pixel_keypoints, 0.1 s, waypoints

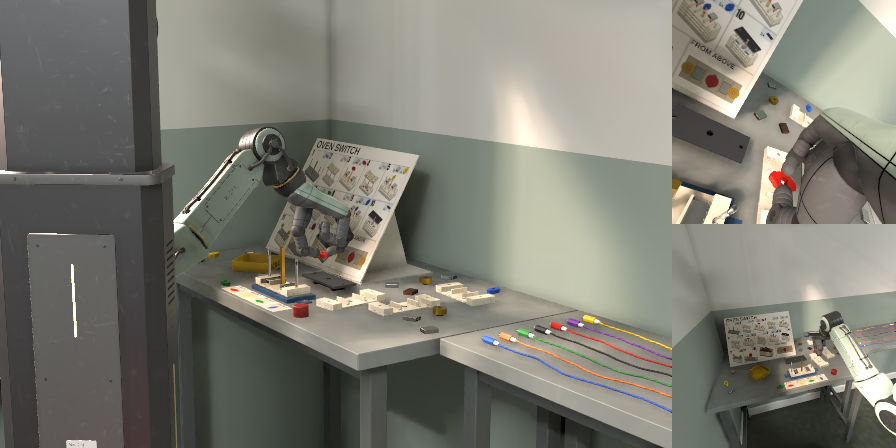R -23 68 2086, 2 98 18, 95 -8 31, 4, tips 22 39 128, 25 71 130, 8 53 78, -13 50 69. Base. Camera 545, 0 -98 -19

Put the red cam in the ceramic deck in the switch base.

R457441517454530517462528517t501503499i500498499m500500501r500500500 B501500500
